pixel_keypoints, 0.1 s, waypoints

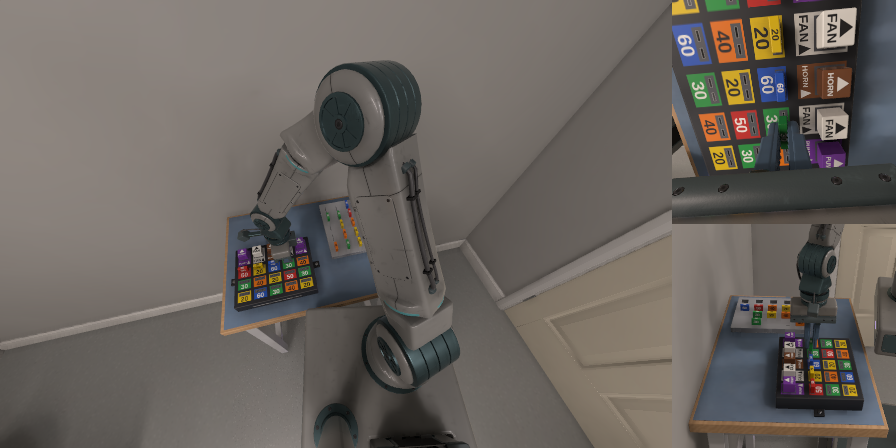R -159 104 714, -1 59 81, -24 -79 57, 8. Camera 710, 0 -59 -81

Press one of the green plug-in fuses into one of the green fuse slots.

R442517500450551504449544496
